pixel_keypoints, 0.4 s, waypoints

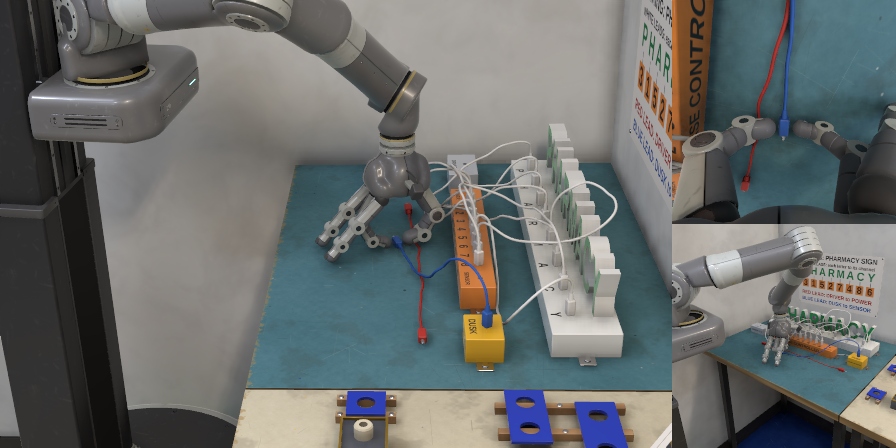R 106 35 1880, 2 90 43, -97 13 -22, 21, tips 0 -23 157, 30 125 157, 0 21 160, -30 125 156. Base. Camera 1660, -3 -90 -44

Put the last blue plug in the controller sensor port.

R560435500568527500550531501t500504500i500501500m500495500r500500500 B500500500
